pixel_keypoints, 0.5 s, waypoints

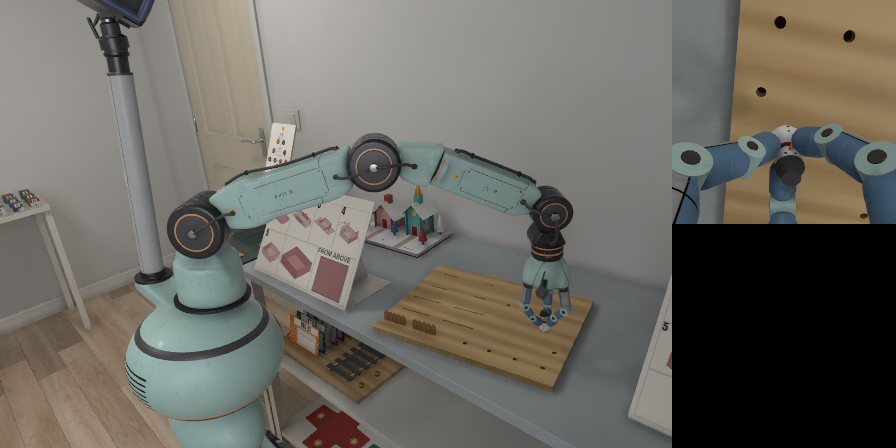R 446 200 1019, 14 92 37, -54 -25 81, 11, tips 0 -11 145, 13 7 146, -13 7 146. Base. Camera 701, -10 -92 -38

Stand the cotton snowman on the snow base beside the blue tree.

R666533599670604602663599592t500504498i487496494m513497494 B500500500
